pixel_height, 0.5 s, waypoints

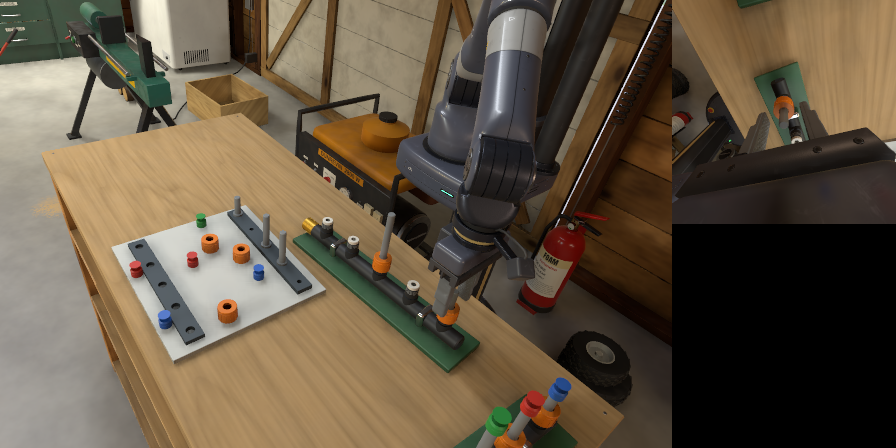R 222 484 479, 0 100 1, -77 1 -64, 46. Base. Camera 577, 6 60 80, 100 -10 0

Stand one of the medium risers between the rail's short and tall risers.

R427241174500516500478
